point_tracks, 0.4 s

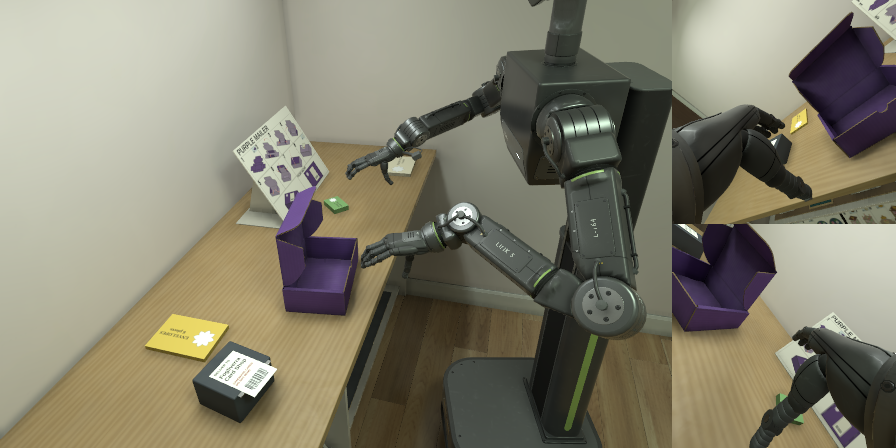R 103 -126 1486, -24 86 45, -94 -10 -31, 81, tips 12 -29 91, 18 108 91, 3 109 92, -10 110 89, -26 104 71. L 107 92 1056, -37 77 52, 92 36 13, 81, tips 12 9 103, 18 -86 105, 3 -88 105, -11 -88 103, -23 -86 87. Base. Camera 1629, -7 -85 -53
0: (379.8, 145.2, 1.432)
1: (383.8, 183.9, 1.502)
2: (353.4, 179.7, 1.470)
3: (0.012, -0.029, 0.091)
4: (0.018, 0.108, 0.091)
5: (0.003, 0.109, 0.092)
6: (-0.010, 0.110, 0.089)
7: (-0.026, 0.104, 0.071)
10: (409.2, 223.1, 0.993)
11: (405.2, 273.6, 1.062)
12: (363.0, 257.5, 1.049)
13: (0.012, 0.009, 0.103)
14: (0.018, -0.086, 0.105)
15: (0.003, -0.088, 0.105)
16: (-0.011, -0.088, 0.103)
17: (-0.023, -0.086, 0.087)
base: (0.000, 0.000, 0.000)

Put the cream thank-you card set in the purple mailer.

0: (386.3, 132.7, 1.522)
1: (393.5, 169.2, 1.590)
2: (363.5, 165.7, 1.575)
3: (0.012, -0.026, 0.093)
4: (0.018, 0.107, 0.092)
5: (0.003, 0.108, 0.093)
6: (-0.010, 0.109, 0.089)
7: (-0.025, 0.103, 0.072)
10: (408.8, 223.4, 0.993)
11: (404.9, 273.8, 1.062)
12: (362.7, 257.7, 1.049)
14: (0.018, -0.087, 0.105)
16: (-0.011, -0.088, 0.102)
17: (-0.024, -0.086, 0.087)
